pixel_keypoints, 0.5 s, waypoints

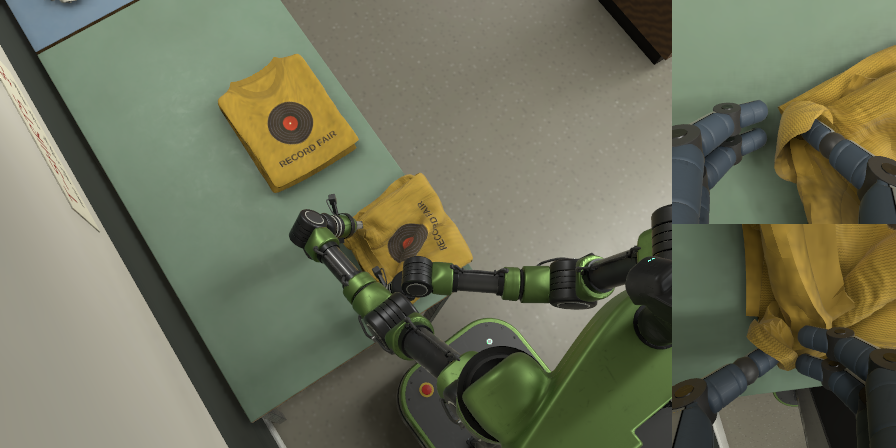R 141 203 1898, 5 19 98, 84 -54 6, 12, tips 0 -12 142, 12 19 144, -12 15 144. L 15 13 1958, 5 5 100, 99 -15 -5, 24, tips 0 21 145, 12 -20 146, -12 -20 146. Base. Camera 2715, -1 -29 -96

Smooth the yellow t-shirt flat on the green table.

R551611498544623498556612499t500496503i500501502m500501502 L499506498507507498494509498t500500500i500500500m500500500 B500500500
